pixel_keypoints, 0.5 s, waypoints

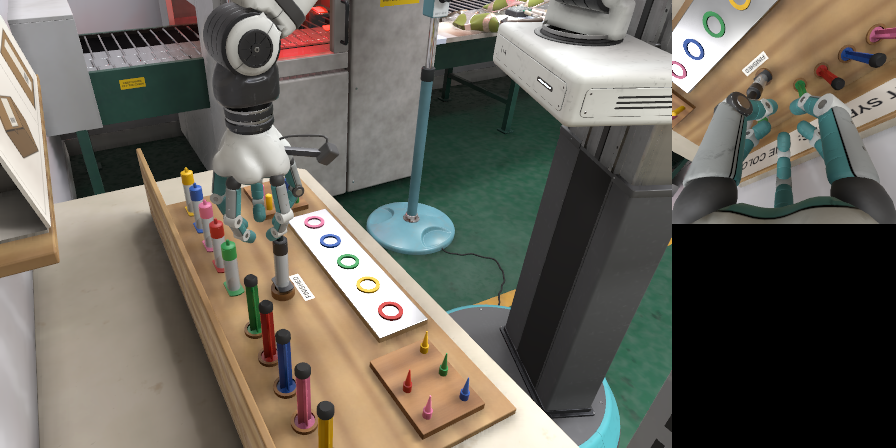R -108 -1 710, -1 82 57, -89 26 -38, 36, tips 0 -26 147, 24 -8 146, 15 21 146, -15 21 146, -24 -8 146. Base. Camera 588, 1 -83 -56

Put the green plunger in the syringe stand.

R407439483435542485394559482t500500499i500500500m500500500r500500500l500500500 B500500500
